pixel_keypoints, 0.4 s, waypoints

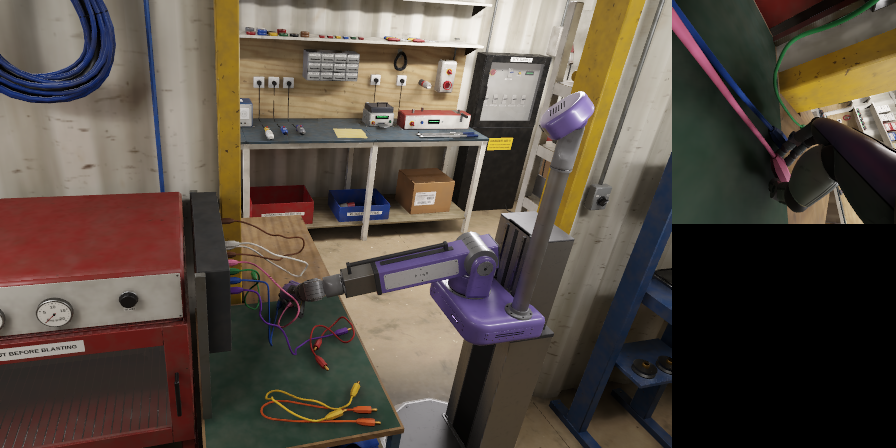R -172 303 1907, 4 53 85, -89 -36 27, 26, tips 14 27 122, 24 69 123, 6 67 123, -8 32 78, -18 32 70. Base. Camera 1157, 8 -89 -45

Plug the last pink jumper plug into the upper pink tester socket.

R450597501458620501450614500t501505500i500494500m500498500r500500500l501500500 B500500500
